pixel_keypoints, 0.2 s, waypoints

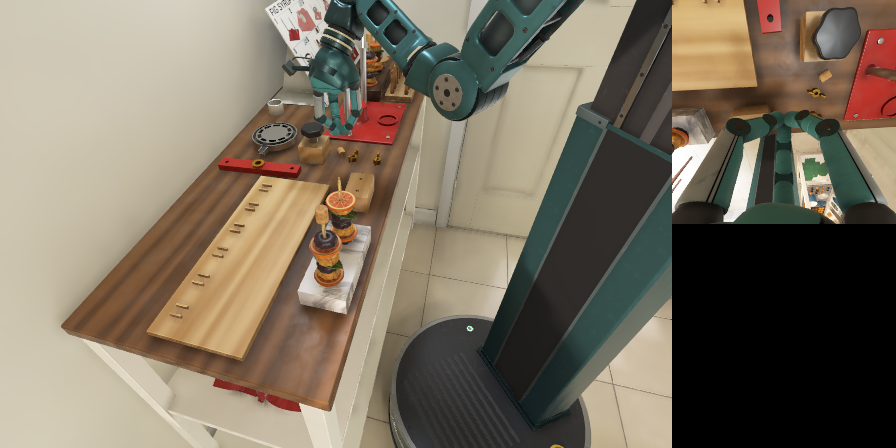R 5 -201 779, 9 70 71, 76 -51 41, 1, tips 0 -9 153, 7 4 153, -8 4 152. Base. Camera 1356, -7 -73 -69

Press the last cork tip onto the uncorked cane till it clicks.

R497273523494363515509348531t500486499i513507499m487507499 B500500500
